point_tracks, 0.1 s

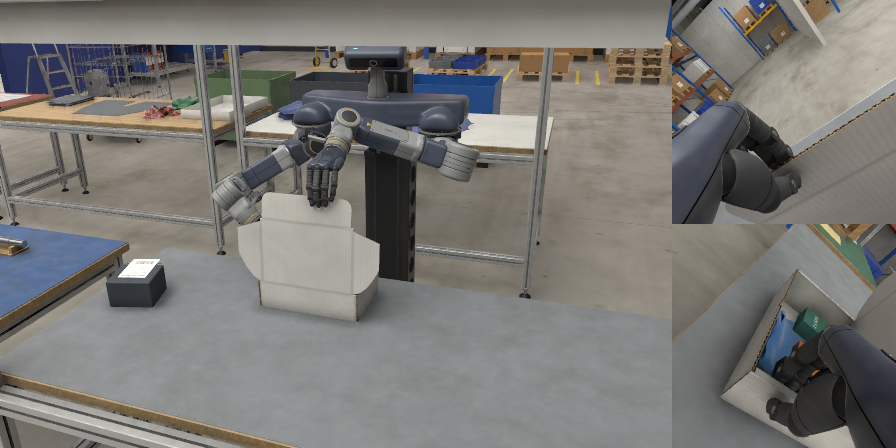R -149 106 1688, 16 93 32, 92 -3 -38, 8, tips 15 34 124, 21 57 126, 4 57 126, -12 57 122, -28 90 109. L -49 -54 1450, -11 99 -1, 33 5 94, 0, tips 15 -35 124, 20 -50 124, 4 -49 125, -12 -50 123, -28 -53 109. Base. Camera 793, -3 -93 -37
0: (272.9, 220.8, 1.650)
1: (276.8, 261.3, 1.693)
2: (285.9, 261.3, 1.683)
3: (0.015, 0.034, 0.124)
4: (0.021, 0.057, 0.126)
5: (0.004, 0.057, 0.126)
6: (-0.012, 0.057, 0.122)
7: (-0.028, 0.090, 0.109)
10: (320.0, 150.5, 1.451)
11: (315.8, 200.8, 1.460)
12: (312.7, 200.1, 1.441)
13: (0.015, -0.035, 0.124)
14: (0.020, -0.050, 0.124)
15: (0.004, -0.049, 0.125)
16: (-0.012, -0.050, 0.123)
17: (-0.028, -0.053, 0.109)
base: (0.000, 0.000, 0.000)

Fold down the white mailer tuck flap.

0: (272.8, 221.0, 1.650)
1: (278.0, 261.4, 1.692)
2: (284.5, 261.4, 1.684)
3: (0.016, 0.044, 0.122)
4: (0.021, 0.050, 0.123)
5: (0.004, 0.053, 0.124)
6: (-0.012, 0.055, 0.121)
10: (325.0, 153.2, 1.484)
11: (318.4, 201.9, 1.475)
12: (315.5, 199.9, 1.456)
13: (0.016, -0.045, 0.121)
14: (0.020, -0.047, 0.123)
15: (0.004, -0.046, 0.123)
16: (-0.012, -0.047, 0.121)
17: (-0.027, -0.051, 0.109)
